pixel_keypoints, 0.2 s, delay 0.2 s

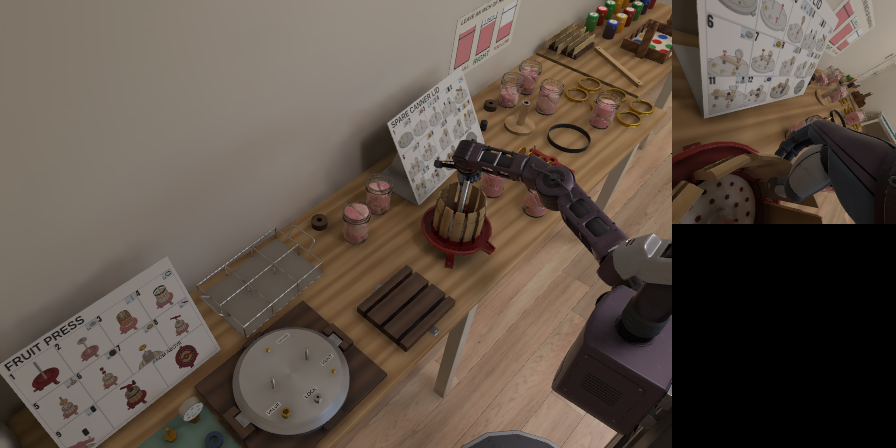R 382 -105 1694, 7 80 60, 33 -59 74, 24, tips 12 22 105, 20 57 105, 5 61 106, -8 34 54, -18 33 49. Base. Camera 1331, 0 -68 -74

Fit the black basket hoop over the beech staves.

R632369471628428474630418471t500501500i500499500m500496499r500500502l500500500 B500500500
